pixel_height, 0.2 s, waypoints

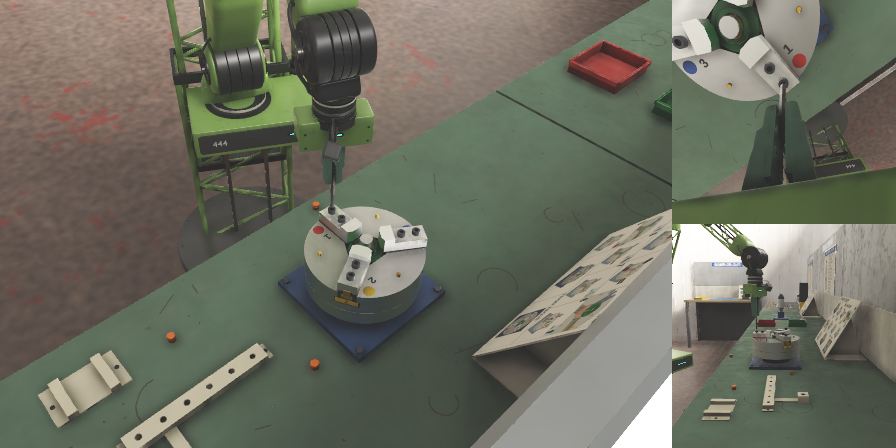R 10 641 715, 0 100 0, -97 0 -23, 5. Base. Camera 838, 2 72 70, 100 -2 0

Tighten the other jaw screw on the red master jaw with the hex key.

R331181197500460500495 B500500500
